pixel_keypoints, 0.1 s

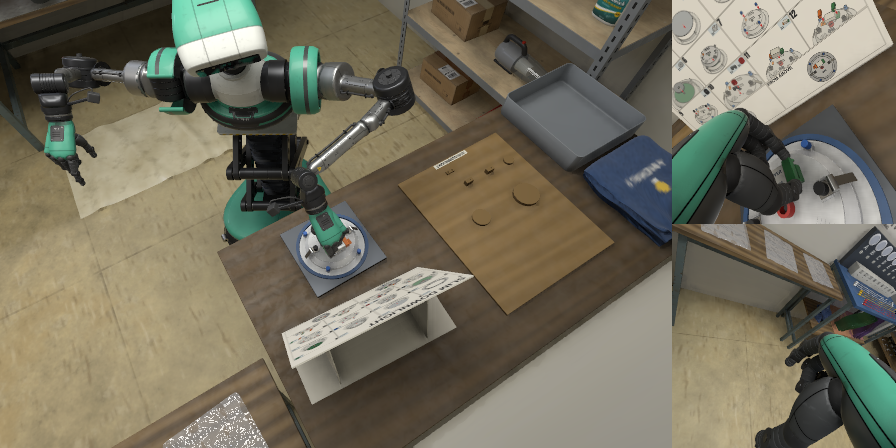R -679 -154 1102, 3 50 87, -2 87 -50, 55, tips 15 -1 125, 15 94 125, 6 43 74, -10 40 66, -22 39 60. L -26 68 1106, 5 48 87, -53 -73 43, 13, tips 15 -27 124, 15 -65 126, 7 -45 65, -10 -42 57, -22 -41 52. Base. Camera 1870, -3 -50 -87

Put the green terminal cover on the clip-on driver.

R225370500257401498249429502t500500500i500500501m500500500r500500500l500500500 L487504502489531499492540505t500493498i501507498m500500500r500501500l500500500 B500500500
